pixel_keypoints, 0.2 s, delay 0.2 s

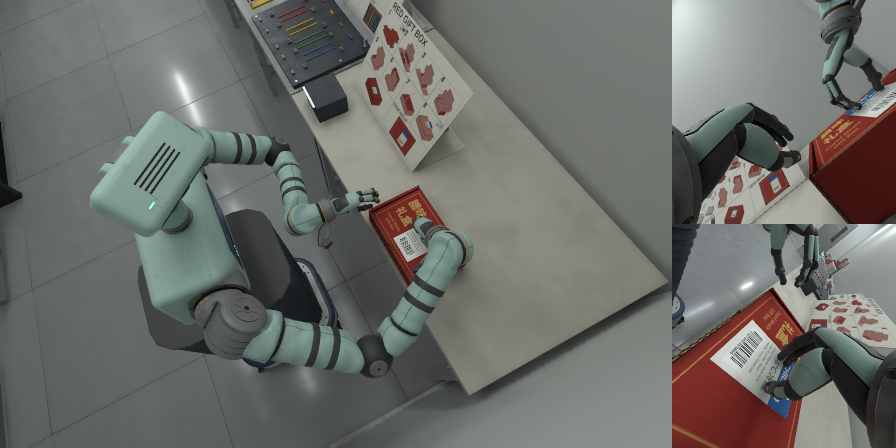R 231 34 965, 22 32 92, -38 -84 39, 32, tips 11 17 104, 18 62 105, 4 61 105. L 99 -57 986, 78 -3 63, -51 56 65, 16, tips 13 -25 104, 18 -53 105, 4 -54 105. Base. Camera 1859, -11 -38 -92

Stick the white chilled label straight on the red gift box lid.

R574506505579537505571516502t503503500i500500500m500500501 L496438513523447521532432518t500501500i500500500m500500500 B500500500
